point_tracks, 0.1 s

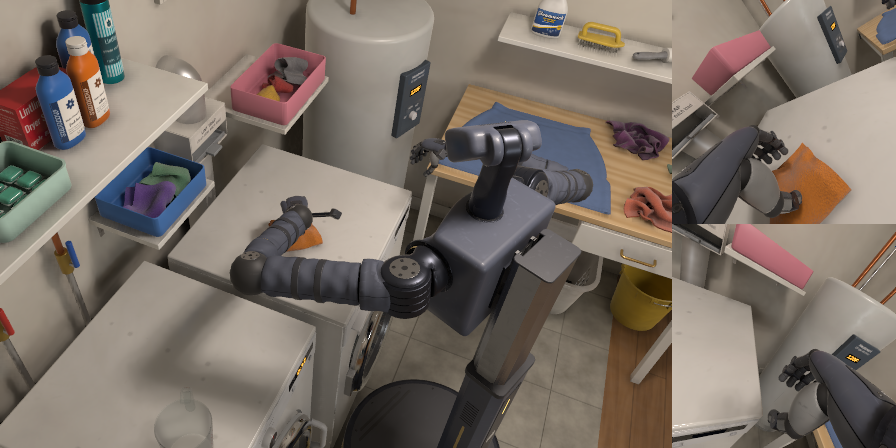R 268 -182 1947, -29 62 73, -57 -73 38, 42, tips 15 19 124, 21 75 125, 4 75 125, -13 76 122, -27 78 109. L -104 -8 1823, -5 51 86, 13 86 -50, 54, tips 15 -13 125, 21 -81 126, 4 -81 125, -13 -82 121, -27 -84 109. Base. Camera 2224, 6 -70 -71
0: (435.1, 138.5, 1.860)
1: (425.6, 172.4, 1.935)
2: (413.4, 158.9, 1.959)
3: (0.015, 0.019, 0.124)
4: (0.021, 0.075, 0.125)
5: (0.004, 0.075, 0.125)
6: (-0.013, 0.076, 0.122)
7: (-0.027, 0.078, 0.109)
10: (299.7, 198.6, 1.720)
11: (301.1, 231.1, 1.805)
12: (298.6, 209.9, 1.841)
13: (0.015, -0.013, 0.125)
14: (0.021, -0.081, 0.126)
15: (0.004, -0.081, 0.125)
16: (-0.013, -0.082, 0.121)
17: (-0.027, -0.084, 0.109)
base: (0.000, 0.000, 0.000)

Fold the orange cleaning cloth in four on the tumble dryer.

0: (435.0, 138.5, 1.859)
1: (425.6, 172.4, 1.935)
2: (413.4, 158.9, 1.959)
3: (0.015, 0.018, 0.124)
5: (0.004, 0.076, 0.125)
10: (296.9, 203.6, 1.705)
11: (298.9, 240.3, 1.777)
12: (295.4, 218.4, 1.824)
13: (0.015, -0.009, 0.125)
14: (0.021, -0.085, 0.126)
15: (0.004, -0.085, 0.125)
16: (-0.013, -0.086, 0.121)
17: (-0.027, -0.088, 0.109)
